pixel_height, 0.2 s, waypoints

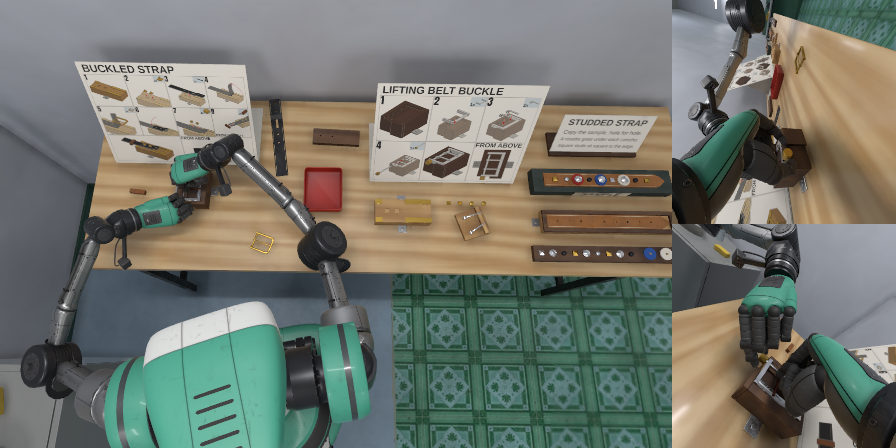R -398 1084 420, -25 97 -5, -95 -25 -19, 0, tips 21 44 80, 17 50 125, 6 43 74, -10 40 66, -22 39 60. L -416 1097 371, 14 78 61, -99 17 2, 15, tips 15 -26 124, 16 -68 125, 6 -43 74, -10 -40 66, -22 -40 58. Base. Camera 1149, 1 96 28, 100 -1 0

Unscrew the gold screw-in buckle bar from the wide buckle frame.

R188187063500500500500t500500500i499503500m500500501r500500500l500499500 L181206051500500541501t500500500i500500500m500500500r500500500l501500501 B500500500
